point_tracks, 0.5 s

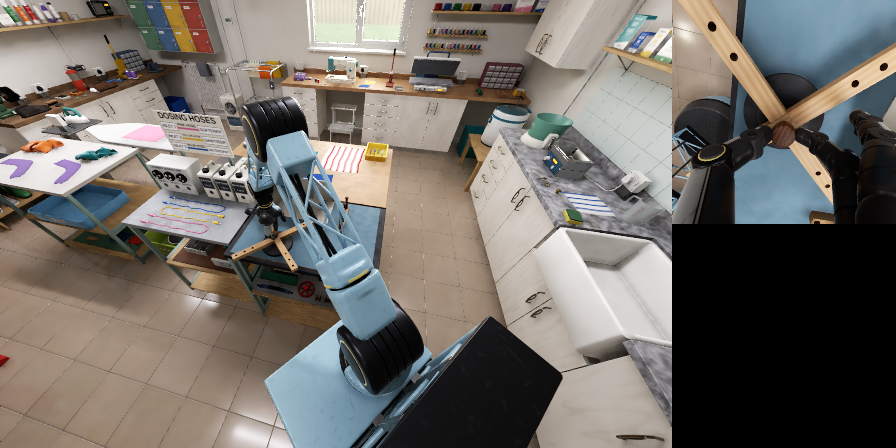R -307 41 1109, 0 69 72, 5 -72 69, 27, tips 0 -27 176, 30 94 177, 0 23 178, -30 95 176. Base. Camera 947, 0 -68 -73
0: (267.8, 213.9, 1.022)
1: (271.9, 234.9, 1.093)
2: (274.2, 227.8, 1.125)
3: (0.000, -0.027, 0.176)
4: (0.030, 0.094, 0.177)
5: (0.000, 0.023, 0.178)
6: (-0.030, 0.095, 0.176)
base: (0.000, 0.000, 0.000)

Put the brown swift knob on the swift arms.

0: (268.0, 214.3, 1.021)
1: (270.0, 232.6, 1.104)
2: (276.3, 230.5, 1.113)
3: (0.000, -0.016, 0.172)
5: (0.000, 0.007, 0.173)
6: (-0.030, 0.094, 0.176)
